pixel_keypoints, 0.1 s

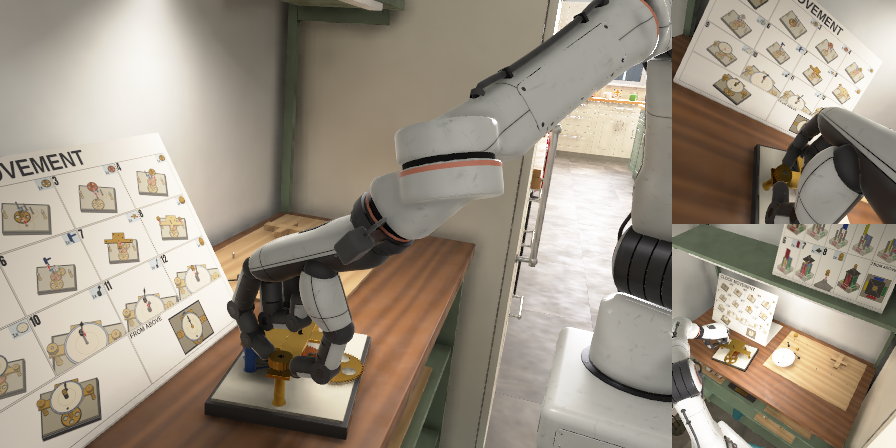R -58 156 612, -13 94 31, -81 -28 51, 12, tips 25 43 154, 25 89 157, 9 64 89, -14 61 79, -32 59 72. Camera 390, 7 -96 -29

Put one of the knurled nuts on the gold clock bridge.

R458561500459723498434701502t499498500i499504500m500500500r499500500l501500500
